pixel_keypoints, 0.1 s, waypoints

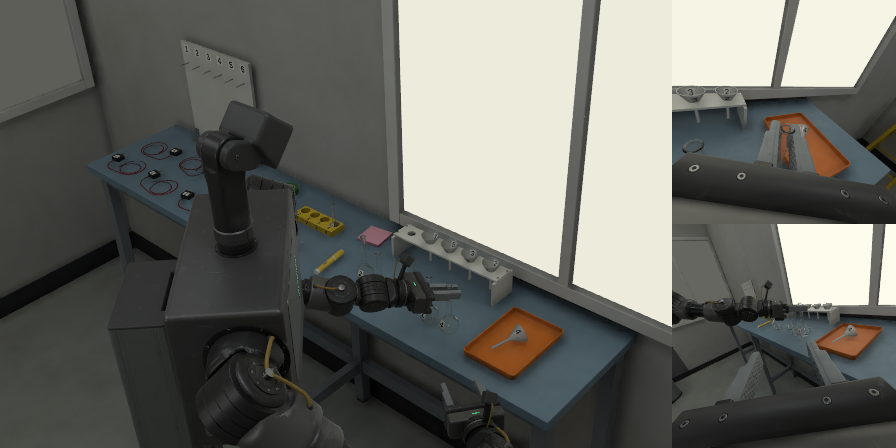R 258 338 1812, -15 -49 86, 99 -14 9, 60. L 285 164 2113, 96 0 28, 24 51 -82, 13. Camera 1444, -7 -84 -54

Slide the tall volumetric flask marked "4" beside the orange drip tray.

R639801500604746500641737500 L570604502618607503615598500
